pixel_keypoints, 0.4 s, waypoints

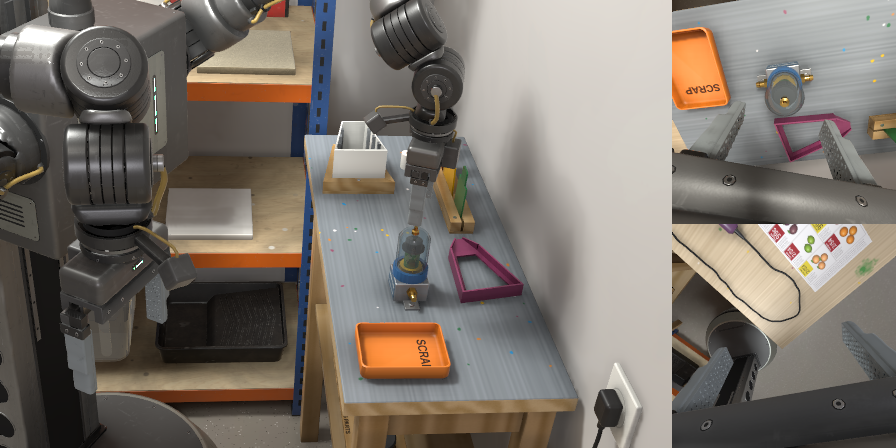R -214 120 940, -7 83 55, -42 48 -77, 110. L 129 -32 1428, -7 83 55, 26 -52 81, 75. Base. Camera 926, 7 -83 -55

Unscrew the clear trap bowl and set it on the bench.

R280532500 L592376506606467496557490517 B500500499
